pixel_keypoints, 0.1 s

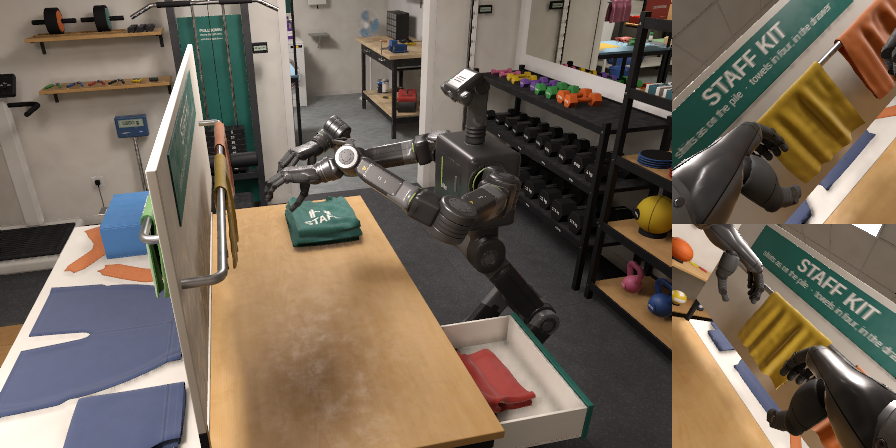R -129 -134 1701, -35 92 17, -70 -14 -70, 51, tips 15 14 124, 21 80 125, 4 80 125, -13 81 121, -27 83 109. L -147 -62 1473, -47 81 35, 88 47 10, 52, tips 15 -14 124, 21 -80 126, 4 -81 125, -12 -81 121, -27 -83 109. Base. Camera 1837, -3 -90 -44

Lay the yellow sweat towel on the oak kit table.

R462367484456424482440416488t500500500i500500500m500500500r500500500l500500500 L459395488451462489425440485t500501500i500500500m500500500r500500500l500500500 B500500500
